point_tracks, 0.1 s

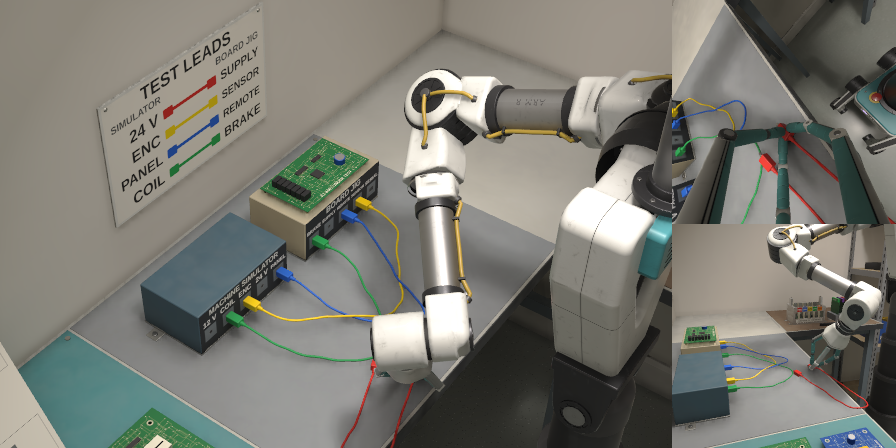R 132 234 1823, 16 25 96, -24 95 -21, 7, tips 0 -4 197, 11 4 200, -12 5 199. Base. Camera 1407, 1 -75 -66
0: (409.2, 357.2, 1.709)
1: (417.8, 359.0, 1.826)
2: (414.1, 375.0, 1.821)
3: (0.000, -0.004, 0.197)
4: (0.011, 0.004, 0.200)
5: (-0.012, 0.005, 0.199)
base: (0.000, 0.000, 0.000)

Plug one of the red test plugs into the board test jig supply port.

0: (408.8, 330.6, 1.709)
1: (413.3, 330.0, 1.829)
2: (410.1, 350.9, 1.822)
3: (0.000, 0.005, 0.193)
4: (-0.018, -0.007, 0.186)
5: (0.017, -0.006, 0.187)
